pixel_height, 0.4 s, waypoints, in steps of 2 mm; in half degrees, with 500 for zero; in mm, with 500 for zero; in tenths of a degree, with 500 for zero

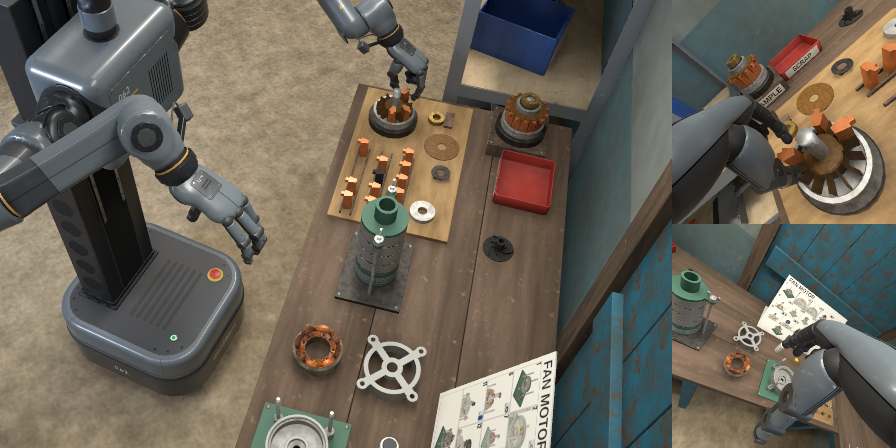R -126 958 699, 0 100 0, 91 0 -41, 96, tips 17 -13 122, 29 106 123, 6 107 125, -18 107 121. L 243 1256 1358, 1 100 -3, -94 2 35, 17, tips 17 -23 123, 26 -70 125, 6 -44 73, -13 -41 64. Base. Camera 2143, 4 80 60, 100 -5 0

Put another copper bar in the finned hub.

R224228592 L406087448500500500501t500500500i500500500m500500501r500500502 B500500501
